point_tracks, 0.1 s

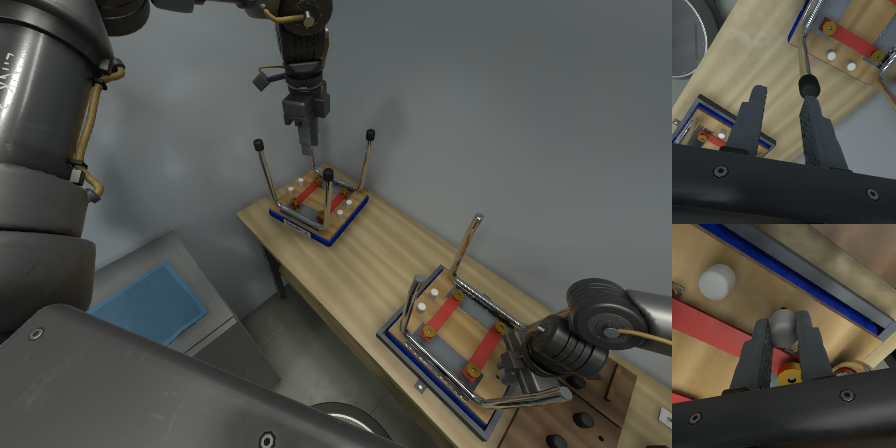R 378 331 595, 0 65 76, -4 76 -65, 20. L -58 -178 601, 1 65 76, 34 -72 61, 29. Base. Camera 752, 0 -65 -76
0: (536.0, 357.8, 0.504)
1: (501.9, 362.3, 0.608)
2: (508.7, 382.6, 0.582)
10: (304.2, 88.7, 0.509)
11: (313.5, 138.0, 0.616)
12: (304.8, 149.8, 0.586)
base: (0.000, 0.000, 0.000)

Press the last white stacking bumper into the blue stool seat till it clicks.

0: (531.3, 360.2, 0.516)
1: (500.2, 368.8, 0.614)
2: (503.5, 378.8, 0.601)
10: (304.0, 88.7, 0.509)
11: (313.4, 138.0, 0.616)
12: (304.6, 149.8, 0.586)
